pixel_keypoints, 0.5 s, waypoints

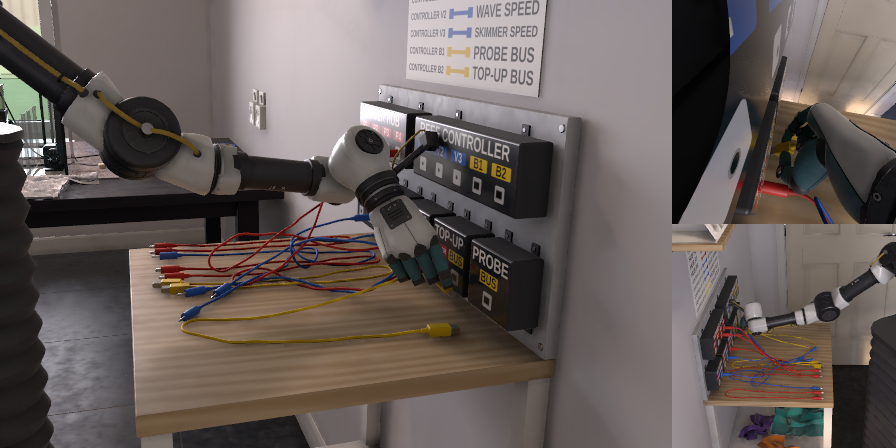R 150 85 944, 46 84 28, 12 26 -96, 3, tips 13 34 106, 19 59 110, 7 45 62, -10 44 55, -22 42 50. Base. Camera 373, 1 -97 -26

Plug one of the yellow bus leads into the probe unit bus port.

R573482504609586501612593506t508526483i506473479m500500500r500500500l500499500 B500500500
